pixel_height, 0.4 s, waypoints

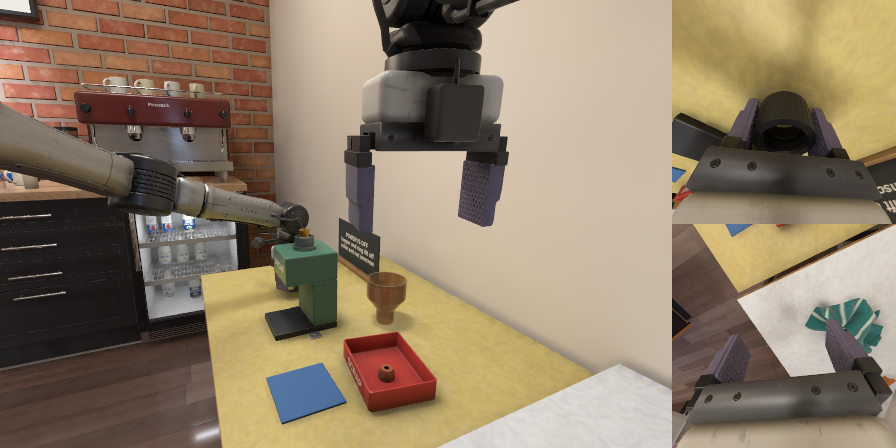R 72 51 271, 0 100 3, 98 -1 20, 94. L -114 342 801, 0 100 0, 54 0 84, 58. Camera 375, 0 23 97, 100 -1 0

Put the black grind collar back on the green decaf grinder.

R419209324 L293230180500491500490
